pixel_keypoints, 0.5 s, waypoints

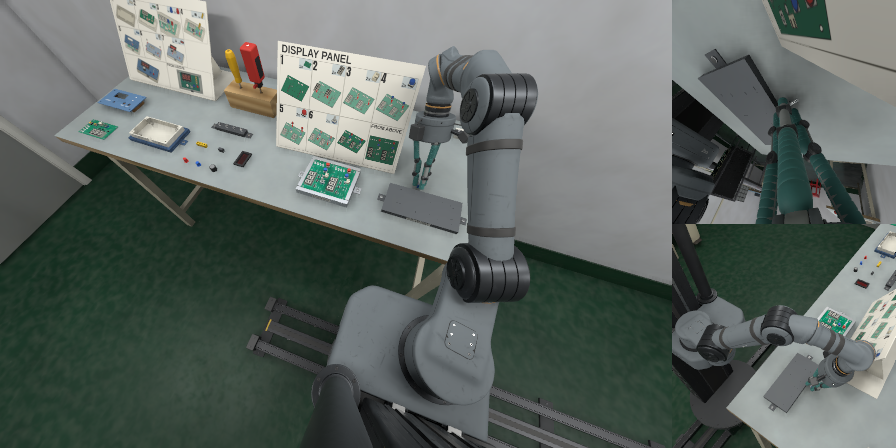R 262 -128 755, 0 80 60, 0 -60 80, 15. Base. Camera 635, 0 -47 -88

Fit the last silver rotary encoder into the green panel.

R594374467585436478582430468 B500499500
